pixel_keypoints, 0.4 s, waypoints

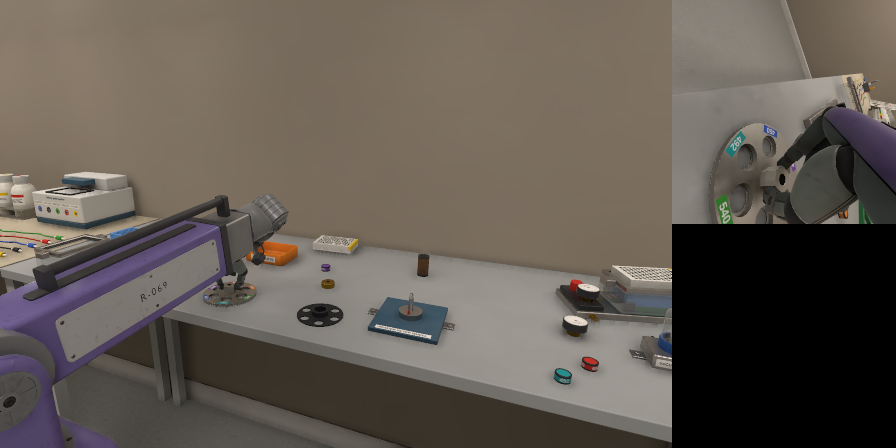R -255 146 972, -1 79 61, -100 0 -1, 6, tips 15 30 122, 15 66 123, 6 36 86, -9 31 78, -18 32 70. Base. Camera 431, 0 -96 -27

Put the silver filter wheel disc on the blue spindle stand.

R383519492396577494389577495t501513495i502484496m501496493r500498494l502498493 B500500500
